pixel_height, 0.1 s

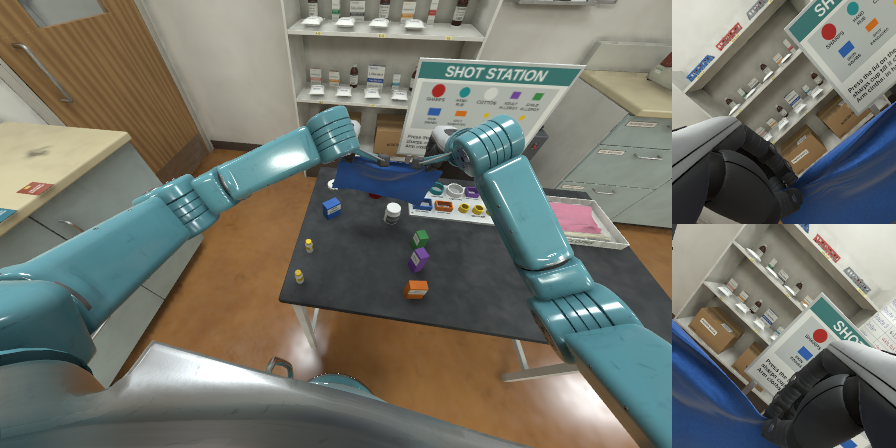R 228 334 458, 5 94 33, 13 -33 93, 0, tips 16 36 124, 21 50 125, 4 46 125. L 35 335 485, 5 94 33, -13 33 -93, 2, tips 16 -43 122, 21 -58 125, 5 -62 124. Base. Camera 609, 0 78 63, 100 0 0

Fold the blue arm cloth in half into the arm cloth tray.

R430159277503500499500t501509497i500495498m501497499 L351153276503500500498t499497499i500504499m500500500 B500500500
